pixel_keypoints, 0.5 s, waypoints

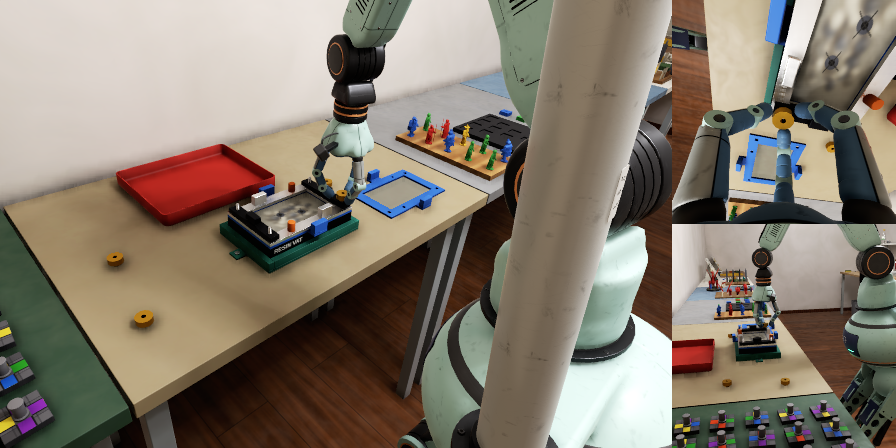R 13 -62 872, -7 83 55, -48 -51 71, 31, tips 0 -24 146, 20 11 146, -20 12 146. Base. Camera 509, 8 -83 -55

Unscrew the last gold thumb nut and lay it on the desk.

R511364500498460496513443503t500500501i500500500m500500500
